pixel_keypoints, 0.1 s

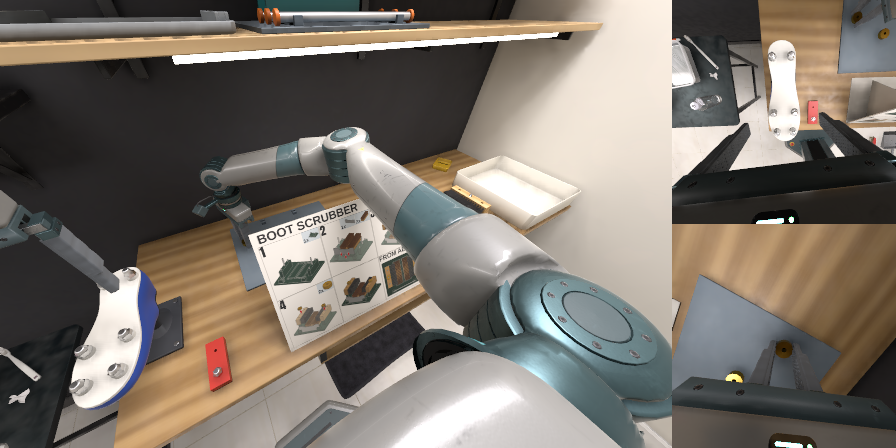R -302 57 757, 0 72 69, -75 -46 47, 29. L -400 116 311, 0 72 69, 82 -39 41, 128. Base. Camera 590, 0 -72 -69

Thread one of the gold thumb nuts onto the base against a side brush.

R398477484411520495408516477 L124541500278583500140670499 B500500500
